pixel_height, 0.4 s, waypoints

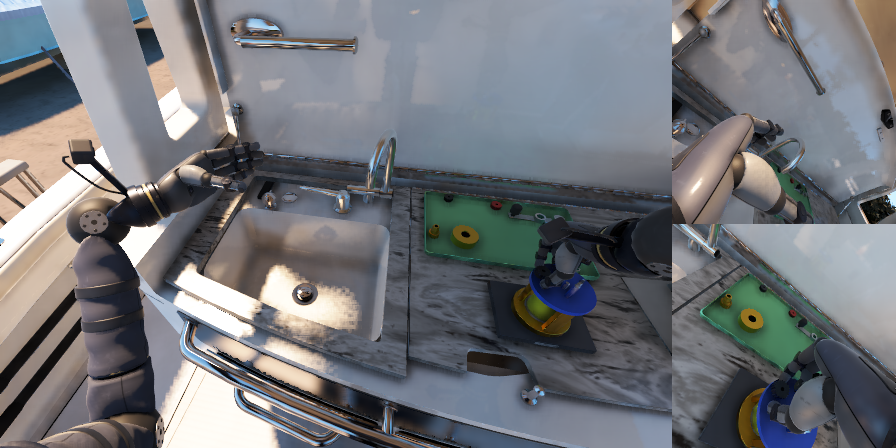R 353 423 298, 0 100 -2, 22 1 98, 15, tips 15 26 124, 15 68 126, 7 43 73, -10 40 63, -22 40 56. L -145 286 410, 100 -7 2, 1 -7 -100, 96, tips 15 12 123, 21 -106 124, 4 -106 125, -13 -107 122, -28 -104 102. Base. Camera 542, 0 72 70, 100 0 0

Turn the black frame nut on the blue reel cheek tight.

R543270121501426501499t500500500i500500500m500500501r500500503l500500503 L246165256500500500500 B500500500
